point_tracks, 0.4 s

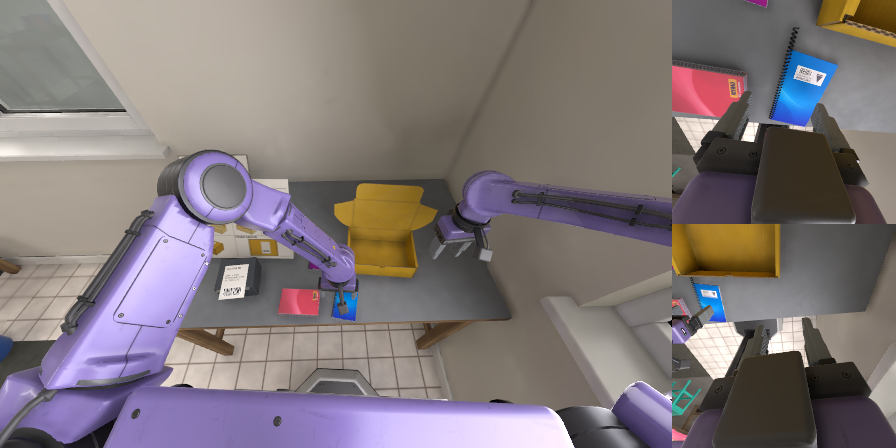R 283 70 582, -1 62 79, 99 -10 8, 50. L 7 220 714, 0 60 80, 100 5 -4, 86. Base. Camera 754, 0 -62 -79
0: (465.0, 221.2, 0.488)
1: (430.8, 251.4, 0.579)
2: (456.5, 248.6, 0.585)
10: (337.4, 276.5, 0.618)
11: (353.9, 293.0, 0.712)
12: (320.7, 291.1, 0.716)
base: (0.000, 0.000, 0.000)

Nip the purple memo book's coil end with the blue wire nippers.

0: (464.8, 221.2, 0.488)
1: (430.6, 251.5, 0.579)
2: (456.3, 248.6, 0.585)
10: (299.7, 268.8, 0.580)
11: (320.9, 280.3, 0.687)
12: (287.0, 288.9, 0.670)
